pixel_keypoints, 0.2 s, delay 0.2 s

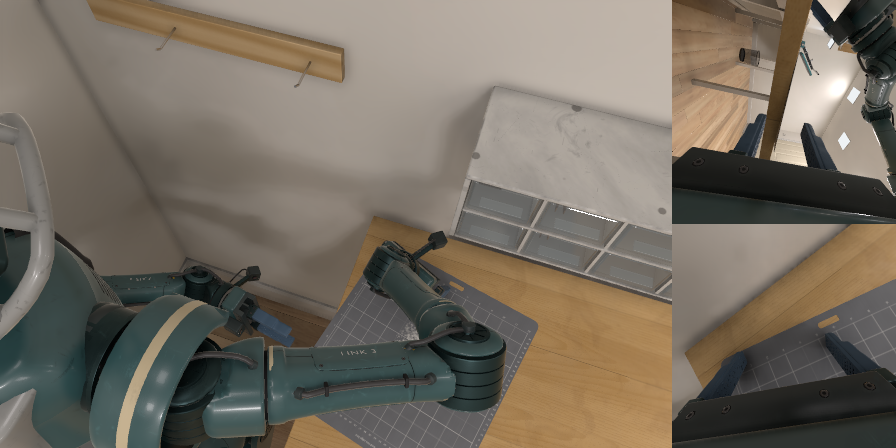R 165 91 1139, 40 9 91, 70 62 -37, 110. L -95 209 1101, 86 43 -27, -3 -49 -87, 50. Camera 1060, -3 -49 -87

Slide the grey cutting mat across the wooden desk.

R558541520552514517601577519 L397620500
